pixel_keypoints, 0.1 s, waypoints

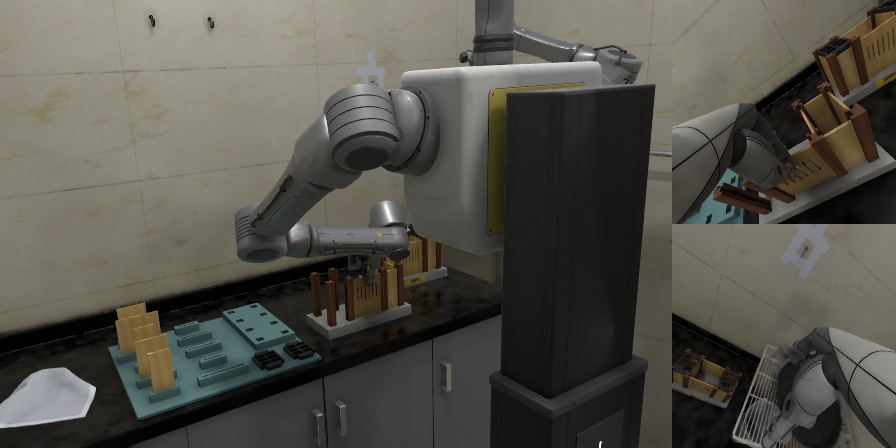R 376 -327 1638, 5 97 25, -39 -21 90, 104, tips 9 -10 133, 25 112 135, 7 113 135, -11 113 131. L 79 147 1471, 1 94 34, 56 27 -78, 0, tips 17 -39 135, 18 -56 136, 7 -49 68, -11 -47 60. Base. Camera 647, -5 -97 -25

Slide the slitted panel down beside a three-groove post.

R624274500 L528518500532582498525577502t499503499i499489500m500500502r500500502 B500500500
